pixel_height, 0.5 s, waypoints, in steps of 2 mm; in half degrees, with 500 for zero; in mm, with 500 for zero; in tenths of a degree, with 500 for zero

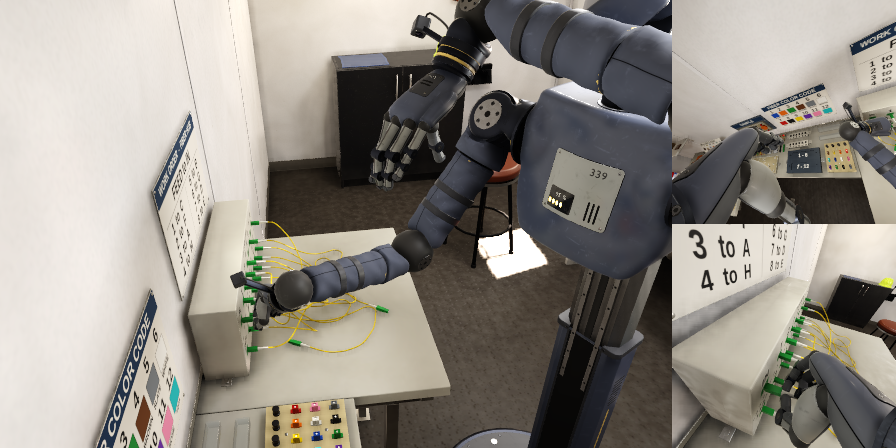R -214 761 819, -44 90 -4, -9 0 100, 0, tips 16 38 104, 19 53 107, 7 43 66, -10 40 59, -21 40 53. L 92 315 658, 0 100 0, 84 0 54, 96, tips 15 12 123, 21 -106 124, 4 -106 125, -13 -107 122, -28 -104 102. Base. Camera 1787, -2 53 85, 100 5 0

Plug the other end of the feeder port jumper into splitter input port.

R249323513500500500500t503508496i502490495m500501497r500501498l500501499 L406166735500500500500 B500500500
